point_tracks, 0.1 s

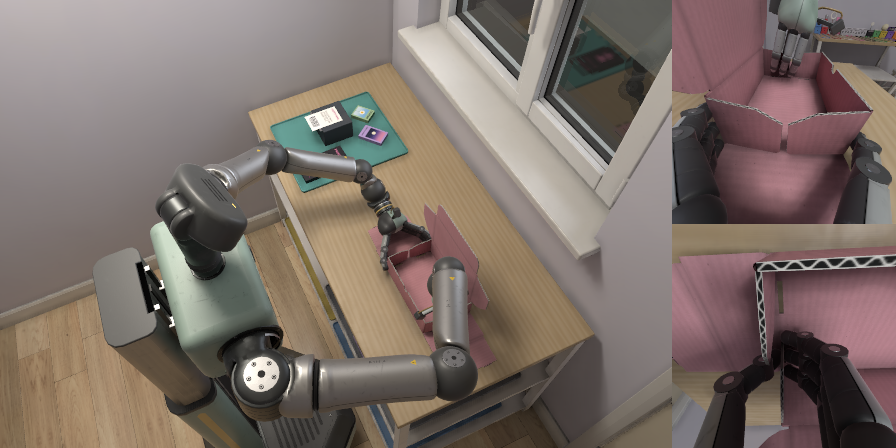R 326 254 1507, 28 45 84, -42 -73 54, 0, tips 0 -10 144, 23 6 147, 0 6 146, -23 4 146. L 220 93 1618, 45 85 -26, -89 42 -17, 126, tips 0 83 140, 23 -81 141, 0 -79 143, -23 -79 142. Base. Camera 2202, -7 -55 -83
0: (447.2, 299.8, 1.405)
1: (453.8, 317.1, 1.501)
2: (449.9, 311.2, 1.512)
3: (0.000, -0.010, 0.144)
4: (0.023, 0.006, 0.147)
5: (0.000, 0.006, 0.146)
6: (-0.023, 0.004, 0.146)
10: (389.5, 220.0, 1.649)
11: (387.3, 264.7, 1.606)
12: (429.7, 243.8, 1.630)
13: (0.000, 0.083, 0.140)
14: (0.023, -0.081, 0.141)
15: (0.000, -0.079, 0.143)
16: (-0.023, -0.079, 0.142)
base: (0.000, 0.000, 0.000)

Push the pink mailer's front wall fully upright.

0: (445.3, 296.6, 1.413)
1: (451.9, 314.0, 1.509)
2: (448.1, 308.2, 1.519)
3: (0.000, -0.005, 0.142)
4: (0.023, 0.002, 0.145)
5: (0.000, 0.004, 0.144)
6: (-0.023, 0.002, 0.145)
10: (388.5, 217.8, 1.654)
11: (385.5, 262.3, 1.611)
12: (428.3, 242.0, 1.634)
13: (0.000, 0.071, 0.144)
14: (0.023, -0.074, 0.144)
15: (0.000, -0.061, 0.149)
16: (-0.023, -0.074, 0.144)
